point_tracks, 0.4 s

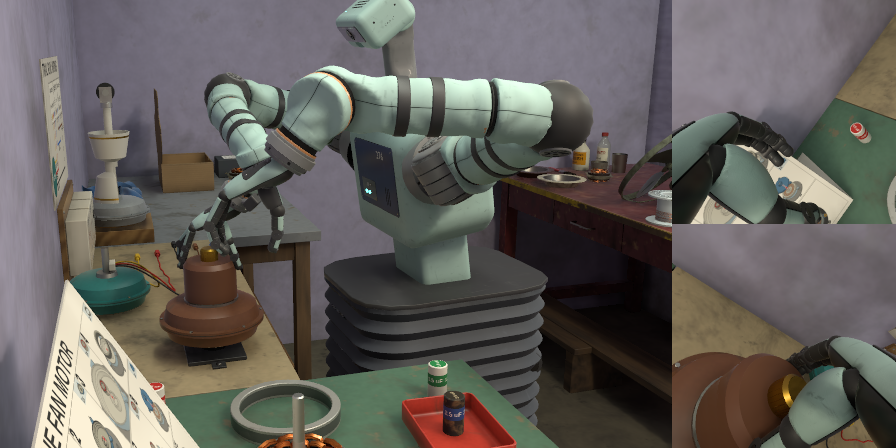R -218 68 1254, 1 97 24, -99 -2 13, 81, tips 13 -11 103, 18 89 104, 3 88 105. L -109 26 908, 0 97 24, 100 -2 8, 47, tips 13 -9 104, 20 -69 105, 5 -69 105. Base. Camera 527, 0 -97 -24
0: (205.2, 194.3, 1.225)
1: (237.1, 263.5, 1.247)
2: (180.7, 261.6, 1.260)
3: (0.013, -0.011, 0.103)
4: (0.018, 0.089, 0.104)
5: (0.003, 0.088, 0.105)
10: (244.6, 148.3, 0.879)
11: (274.5, 243.3, 0.911)
12: (220.5, 244.6, 0.905)
13: (0.013, -0.009, 0.104)
14: (0.020, -0.069, 0.105)
15: (0.005, -0.069, 0.105)
base: (0.000, 0.000, 0.000)

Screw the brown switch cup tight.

0: (205.3, 195.3, 1.225)
1: (221.4, 269.9, 1.219)
2: (195.8, 257.3, 1.290)
3: (0.014, 0.005, 0.107)
4: (0.017, 0.078, 0.107)
5: (0.003, 0.085, 0.105)
10: (244.1, 148.4, 0.879)
11: (274.1, 243.4, 0.911)
12: (220.0, 244.7, 0.905)
